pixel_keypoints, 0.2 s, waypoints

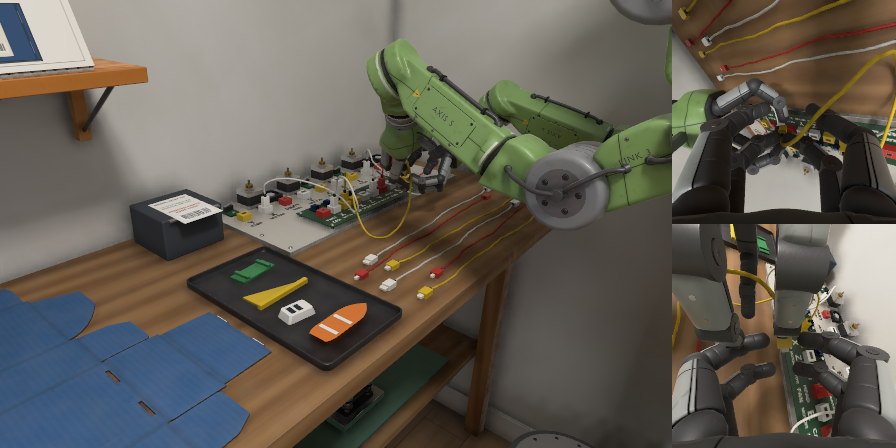R 135 -95 1022, -81 59 -3, -54 -72 43, 27, tips 18 -21 130, 18 21 131, -18 17 131, -18 -17 130. L 145 -103 978, 21 50 84, -79 59 -16, 38, tips 18 31 147, 18 -23 147, -18 -11 144, -18 6 142. Base. Camera 416, 1 -91 -41

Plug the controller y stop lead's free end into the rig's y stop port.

R613377500574442499558415501t500499499i500500500m500504500r500497500 L568358500563431500584407499i500500500m500517491r500483490 B500500500
